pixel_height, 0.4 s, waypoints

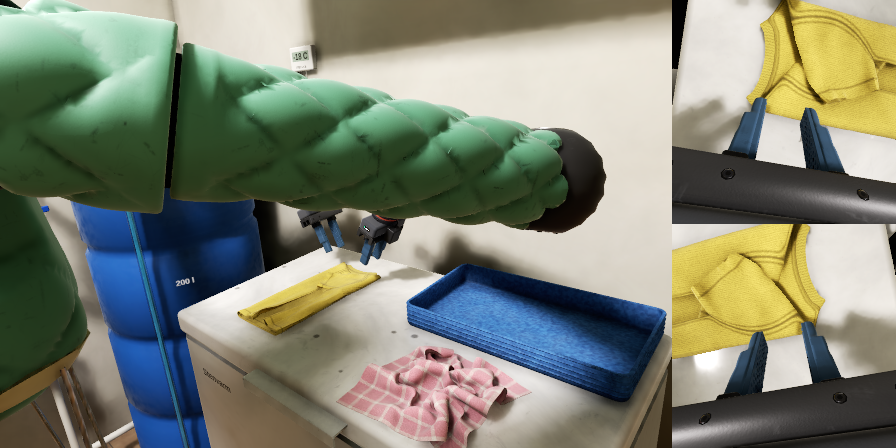R 44 428 1038, -31 90 31, 72 0 69, 34. L -47 431 1145, 31 90 -32, -72 0 -69, 34. Base. Camera 504, -3 31 95, 100 10 0

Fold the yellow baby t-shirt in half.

R369273024501501500500 L339261025500500500500 B500500500
